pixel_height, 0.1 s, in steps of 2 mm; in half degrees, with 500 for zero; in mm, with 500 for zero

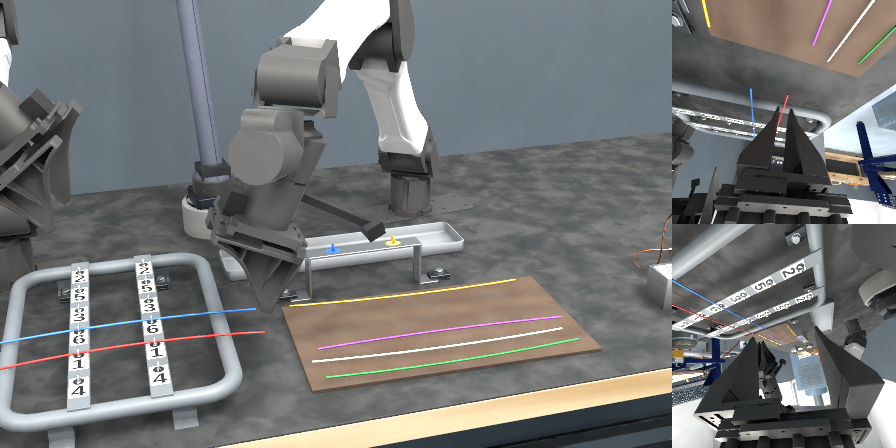R -341 384 958, 63 78 8, -4 -7 100, 75. L -84 456 859, -43 90 -9, 27 3 -96, 13. Camera 1377, -1 39 92, 100 2 0

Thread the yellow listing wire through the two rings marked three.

R052208496 L289294459506499487500
